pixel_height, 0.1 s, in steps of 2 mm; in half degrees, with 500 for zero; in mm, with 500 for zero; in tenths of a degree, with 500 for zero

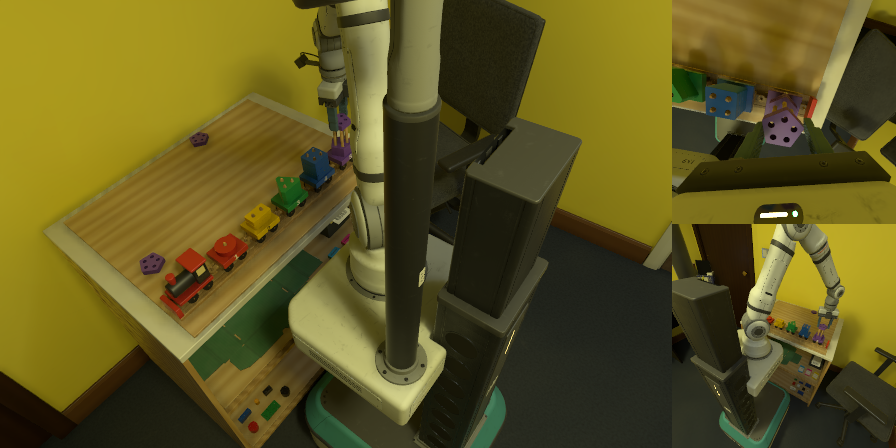R -53 698 984, 0 100 0, 36 0 93, 55. Base. Camera 1620, -6 74 67, 100 9 0

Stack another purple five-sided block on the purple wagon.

R338120458500500500491 B500500500
